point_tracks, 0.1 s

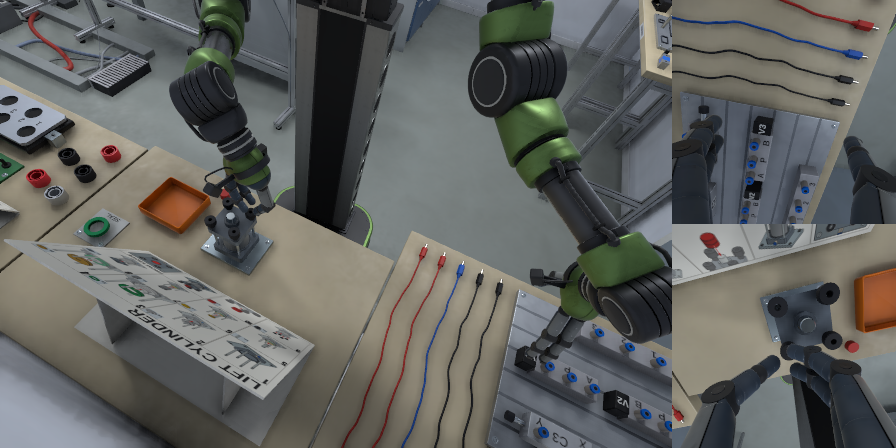R -166 -36 706, -11 55 83, -81 -53 24, 8, tips 0 -13 146, 12 12 147, -12 13 147. L 372 166 646, -11 56 82, 35 -75 56, 126, tips 0 75 145, 12 -74 147, -12 -74 147. Base. Camera 726, 10 -56 -82
0: (245.5, 163.4, 0.607)
1: (256.8, 208.6, 0.703)
2: (246.1, 201.2, 0.710)
3: (0.000, -0.013, 0.146)
4: (0.012, 0.012, 0.147)
5: (-0.012, 0.013, 0.147)
10: (585.5, 287.7, 0.547)
11: (541.4, 280.8, 0.686)
12: (538.7, 353.3, 0.605)
13: (0.000, 0.075, 0.145)
14: (0.012, -0.074, 0.147)
15: (-0.012, -0.074, 0.147)
base: (0.000, 0.000, 0.000)

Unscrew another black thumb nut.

0: (245.7, 166.1, 0.610)
1: (254.0, 212.8, 0.703)
2: (249.5, 202.3, 0.716)
4: (0.012, 0.012, 0.146)
5: (-0.012, 0.012, 0.147)
10: (585.6, 288.5, 0.547)
11: (541.5, 281.3, 0.686)
12: (538.8, 353.9, 0.605)
